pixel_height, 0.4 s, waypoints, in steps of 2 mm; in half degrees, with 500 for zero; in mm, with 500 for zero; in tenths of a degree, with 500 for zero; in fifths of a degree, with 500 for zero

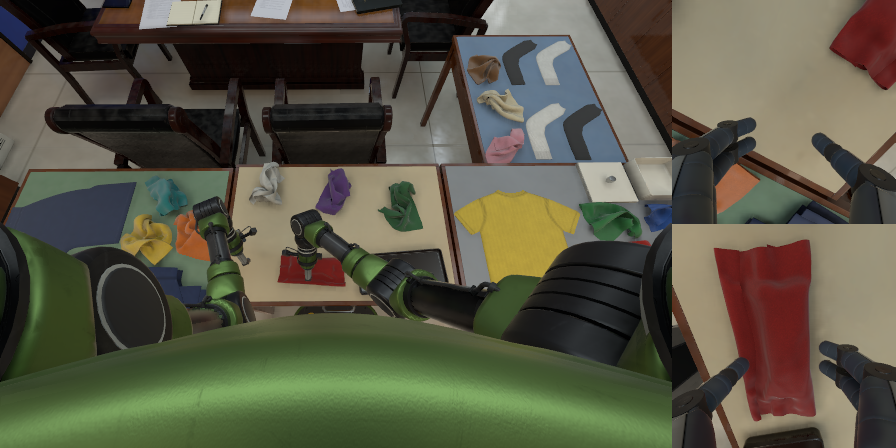R -90 976 223, 0 100 0, 5 0 100, 76, tips 0 -47 145, 12 46 147, -12 46 147. L -331 948 267, 0 100 6, 43 5 -90, 60, tips 0 39 145, 12 -38 146, -12 -38 146. Base. Head 0 69. Camera 1808, 0 93 36, 100 0 0

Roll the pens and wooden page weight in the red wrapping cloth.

R310262409488500500490t500506500i500495500m500495500 L243249430500500500501t500500500i500500500m500500500
